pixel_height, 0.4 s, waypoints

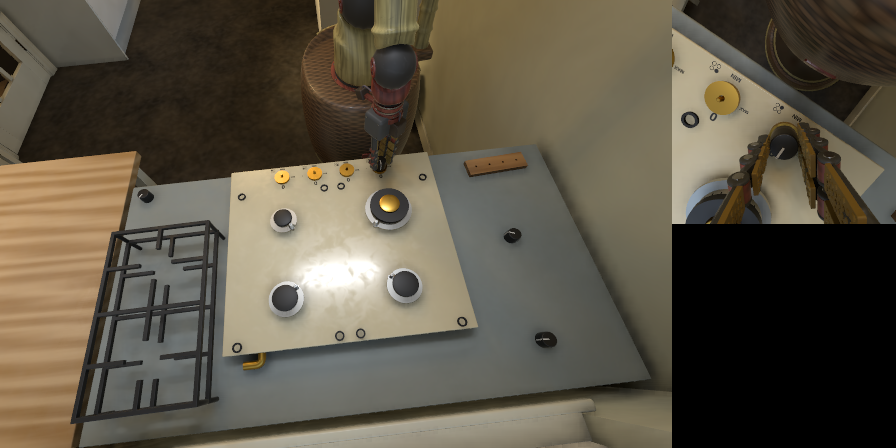R 94 662 501, 1 100 -1, 74 0 67, 32. Base. Camera 747, -3 91 42, 100 4 0

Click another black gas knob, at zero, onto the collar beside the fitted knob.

R379158085500500499513
